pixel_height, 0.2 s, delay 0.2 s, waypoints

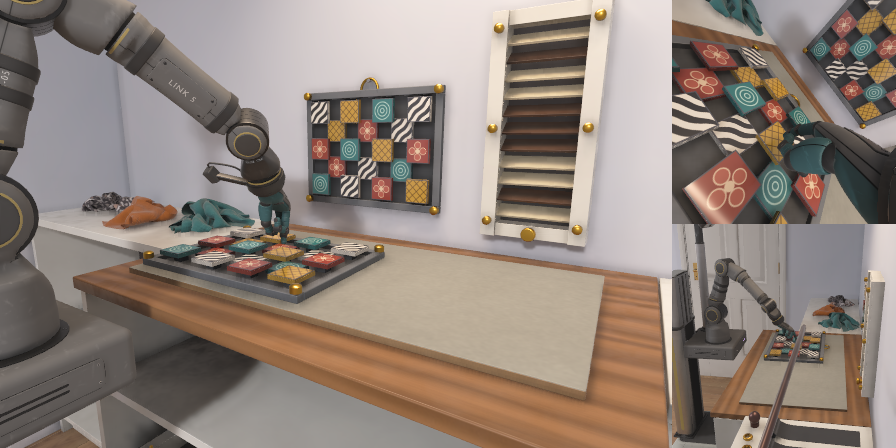R -113 203 775, -4 99 -9, 39 10 91, 0, tips 28 66 79, 24 93 102, 5 34 54. Base. Camera 270, 0 21 98, 100 1 0

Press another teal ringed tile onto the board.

R247240066500512500500t500500500i500500500m500500500 B500500500
